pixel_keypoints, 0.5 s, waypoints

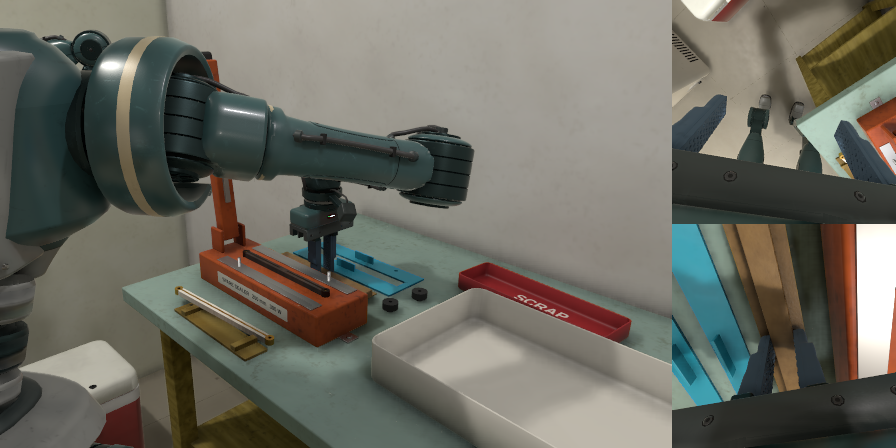R -25 80 1044, -1 94 34, -73 23 -65, 21. L -424 -110 1078, 0 94 34, 99 5 -11, 110. Base. Camera 462, 0 -94 -34

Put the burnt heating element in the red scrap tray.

R484479502496566506475578500 L265314500 B500500500
